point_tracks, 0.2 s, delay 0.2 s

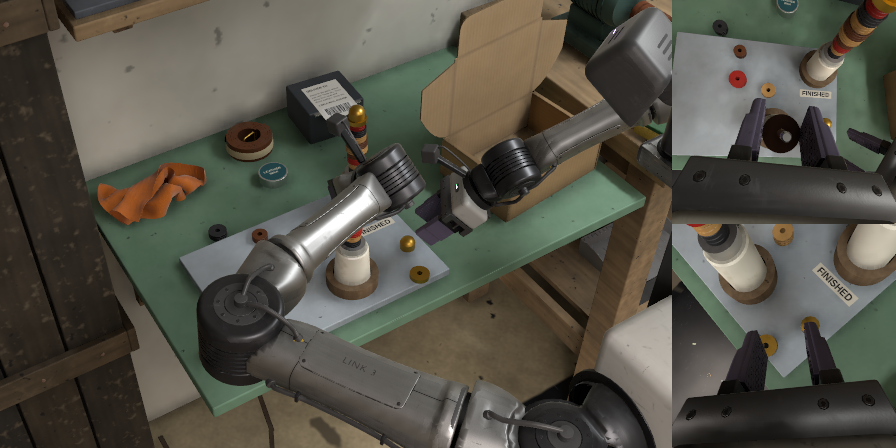R 152 0 1564, -69 50 52, 4 -69 72, 40. L 22 -50 1462, -31 7 95, 89 -32 32, 36. Base. Camera 1989, -1 -72 -69
0: (483.6, 185.2, 1.501)
1: (427.6, 235.8, 1.542)
2: (426.6, 210.6, 1.585)
10: (376.5, 181.5, 1.348)
11: (365.3, 184.9, 1.471)
12: (332.7, 196.1, 1.453)
base: (0.000, 0.000, 0.000)

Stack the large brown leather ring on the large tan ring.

0: (483.5, 185.3, 1.501)
1: (427.5, 235.9, 1.542)
2: (426.5, 210.7, 1.585)
10: (376.3, 191.3, 1.361)
11: (362.5, 194.7, 1.482)
12: (335.8, 204.0, 1.468)
